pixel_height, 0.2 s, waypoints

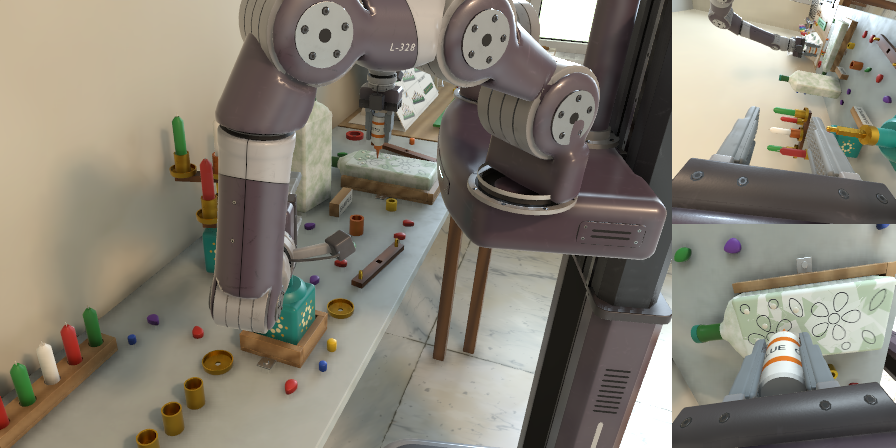R 116 533 1410, 0 100 1, 94 0 -33, 35. L -56 368 720, 13 0 99, 0 100 0, 55. Base. Camera 659, 1 49 87, 100 -2 0

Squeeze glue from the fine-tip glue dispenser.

R377133130500500500492 L289199292 B500500500
